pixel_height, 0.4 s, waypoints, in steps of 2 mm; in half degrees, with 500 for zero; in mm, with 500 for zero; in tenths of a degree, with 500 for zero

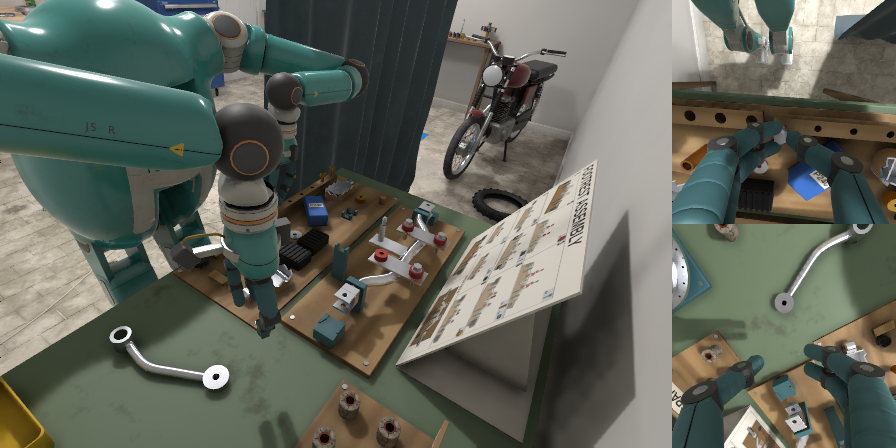R -72 378 328, 0 100 1, -50 -1 86, 43, tips 0 -31 146, 12 29 146, -12 29 147. L -92 446 732, -3 100 -6, 55 6 84, 3, tips 0 10 145, 12 -10 146, -12 -10 146. Base. Camera 1346, 5 57 82, 100 -9 0

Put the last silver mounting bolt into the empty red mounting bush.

R254309484500500500501t500500500i500500500m500500500 L278187460500500500497t500496498i500504498m500503499 B500500500
